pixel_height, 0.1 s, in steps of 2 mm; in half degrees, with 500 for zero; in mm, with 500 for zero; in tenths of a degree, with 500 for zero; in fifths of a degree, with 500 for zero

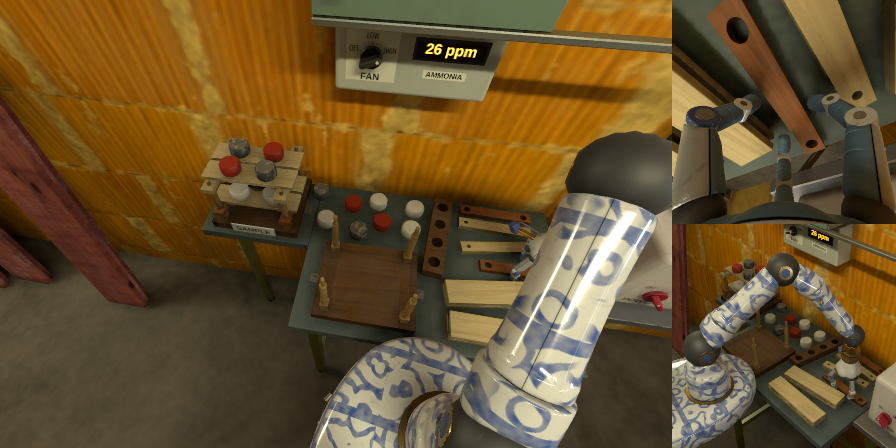R 492 729 363, -1 100 0, 94 1 34, 61, tips 0 -38 147, 33 19 147, -33 19 147. Base. Head 18 55. Camera 1556, 0 82 57, 100 0 0

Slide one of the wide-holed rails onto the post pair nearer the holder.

R524272408500499500499t500500500i500500500m500500500 B500500500
